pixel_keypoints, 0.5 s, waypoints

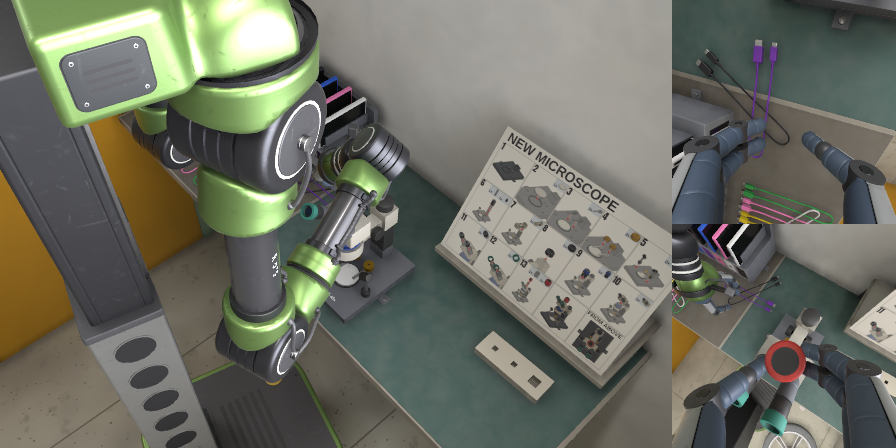R 24 -71 1274, 11 23 97, 98 14 -14, 32, tips 0 -24 144, 12 25 146, -12 25 146. L -94 -111 1584, 12 51 85, -65 69 -32, 38, tips 0 28 146, 12 -27 146, -12 -27 147. Base. Camera 1991, 0 -63 -78

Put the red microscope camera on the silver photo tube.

R505422508502448507521453508t500523491i500478493m500479493 L451385500453440501467419499t500500500i500500500m500500500
